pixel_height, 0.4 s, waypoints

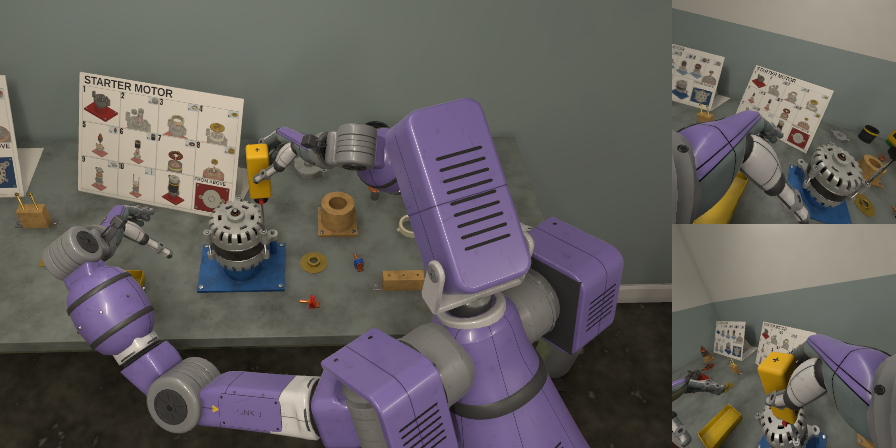R -126 814 897, -70 70 -14, -29 -9 95, 35, tips 23 27 127, 21 78 127, 3 75 127, -13 72 123. L -327 912 821, 62 71 34, 49 0 -87, 96, tips 15 12 123, 21 -106 124, 4 -106 125, -13 -107 122. Base. Camera 1151, 2 73 68, 100 -2 0

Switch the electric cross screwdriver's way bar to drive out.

R259173328499500498485t495540484i500484498m500486497r500489498 L155232239t500499501i500500500m500500500r500500500 B500500500
